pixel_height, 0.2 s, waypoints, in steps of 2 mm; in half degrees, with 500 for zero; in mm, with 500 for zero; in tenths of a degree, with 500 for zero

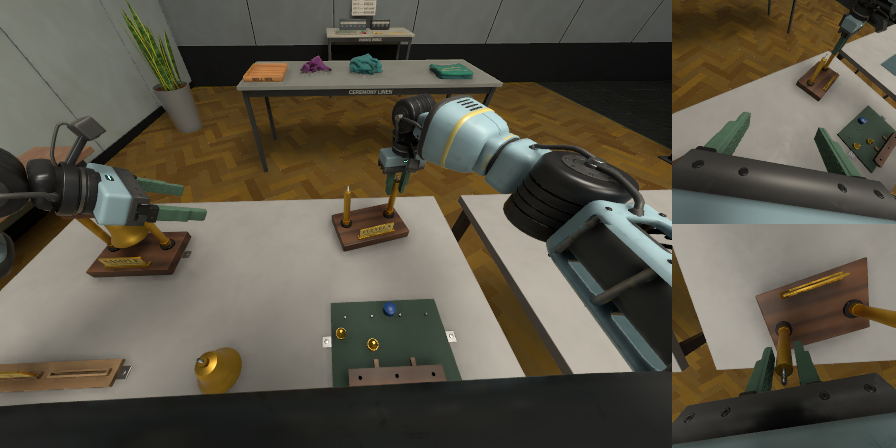R 169 409 507, 0 100 0, -98 0 -20, 28. L -279 281 312, 53 65 55, 73 -1 -69, 90. Base. Camera 1366, 0 74 67, 100 0 0

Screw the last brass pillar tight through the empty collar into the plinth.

R394188479500553500489 B500500500
